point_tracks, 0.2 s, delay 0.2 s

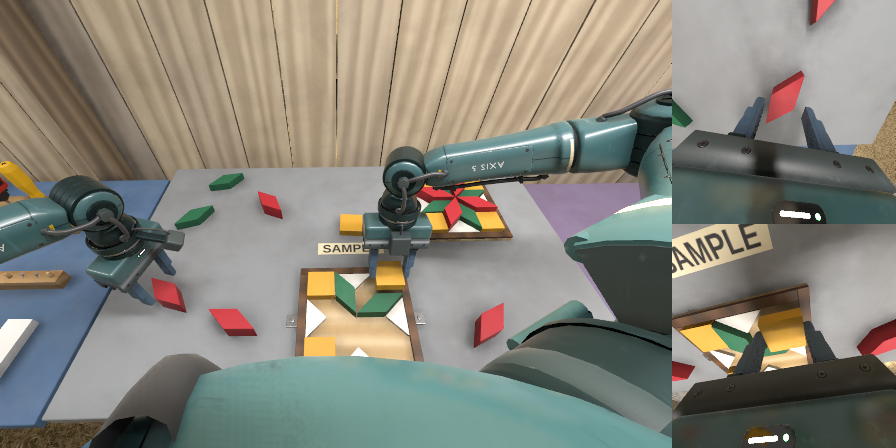R 103 89 567, -1 81 59, 100 -1 2, 53. L -330 111 544, -1 66 75, -25 72 -64, 53. Base. Head -26 48. Camera 541, 0 -67 -74
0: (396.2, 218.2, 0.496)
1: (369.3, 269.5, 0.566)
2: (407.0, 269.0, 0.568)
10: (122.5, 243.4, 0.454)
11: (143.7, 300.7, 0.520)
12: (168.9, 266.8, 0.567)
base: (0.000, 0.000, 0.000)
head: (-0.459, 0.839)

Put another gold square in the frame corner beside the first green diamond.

0: (395.6, 219.3, 0.498)
1: (371.6, 270.2, 0.568)
2: (404.1, 269.8, 0.569)
10: (122.7, 243.7, 0.454)
11: (143.8, 300.9, 0.521)
12: (169.0, 267.0, 0.568)
